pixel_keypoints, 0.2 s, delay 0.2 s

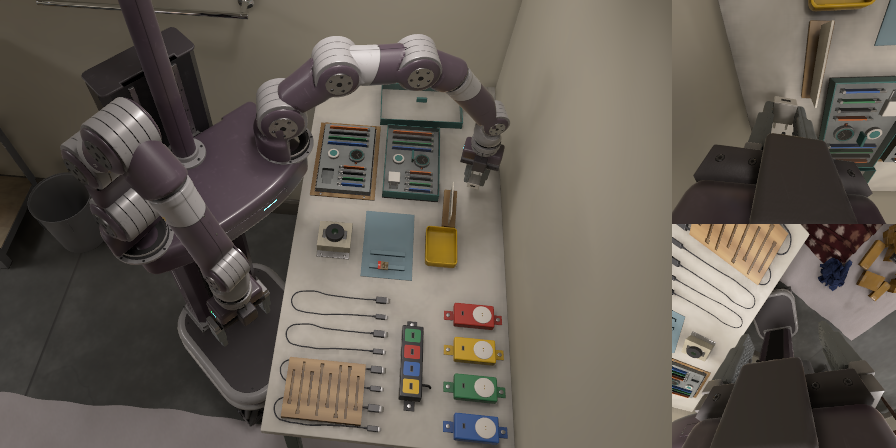R -185 195 1178, 0 54 84, -75 56 -36, 94. L 364 -121 1546, 1 55 84, -95 -26 18, 31. Base. Camera 2146, 0 -54 -84

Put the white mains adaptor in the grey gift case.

R398604500429618500384671500 L614377504600425498614419509
